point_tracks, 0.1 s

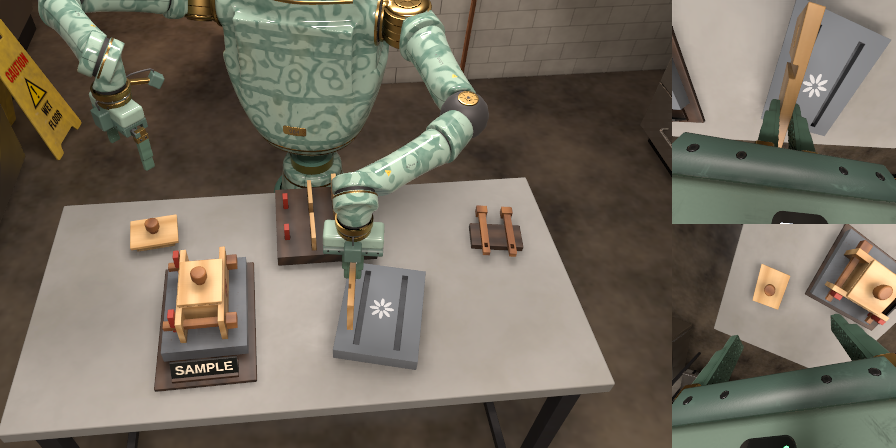R -408 -149 1220, 0 68 74, 73 51 -46, 110. L 33 93 1209, 0 69 72, 100 5 -5, 12. Base. Camera 1968, 0 -68 -74
0: (113.5, 98.3, 1.131)
1: (111.3, 133.7, 1.250)
2: (148.6, 163.3, 1.190)
10: (352.9, 228.3, 1.122)
11: (359.8, 270.6, 1.208)
12: (343.7, 269.8, 1.209)
base: (0.000, 0.000, 0.000)

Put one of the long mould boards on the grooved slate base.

0: (113.5, 98.1, 1.132)
1: (111.3, 133.6, 1.250)
2: (148.6, 163.2, 1.190)
10: (379.0, 234.1, 1.129)
11: (381.2, 276.4, 1.214)
12: (370.8, 275.6, 1.216)
